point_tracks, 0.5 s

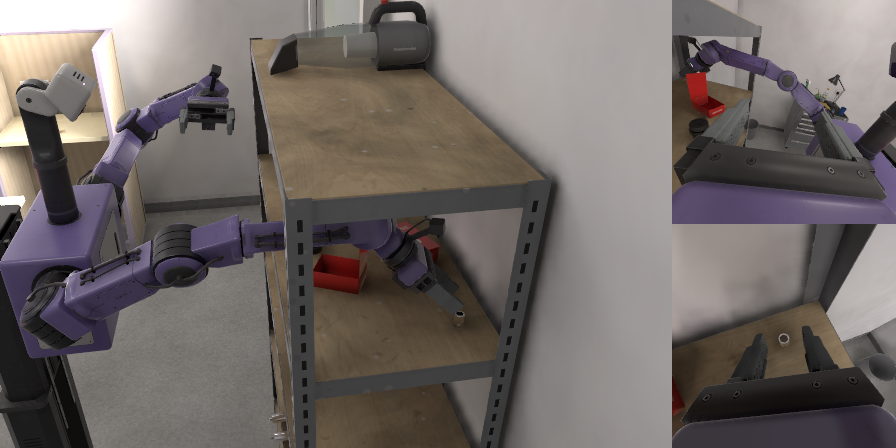R 215 135 1108, 74 62 27, -4 43 -90, 50. L -296 -222 1359, 13 55 -82, -99 -1 -16, 94. Camera 1884, 0 -87 -50
0: (405.2, 256.2, 1.077)
1: (448.1, 285.6, 1.140)
2: (453.3, 305.8, 1.077)
10: (207.9, 105.2, 1.457)
11: (179.7, 124.8, 1.349)
12: (230.7, 126.7, 1.368)

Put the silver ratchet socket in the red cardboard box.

0: (413.1, 273.8, 1.084)
1: (452.4, 299.6, 1.156)
2: (458.8, 322.6, 1.095)
10: (207.8, 105.1, 1.457)
11: (179.5, 124.7, 1.349)
12: (230.6, 126.7, 1.368)
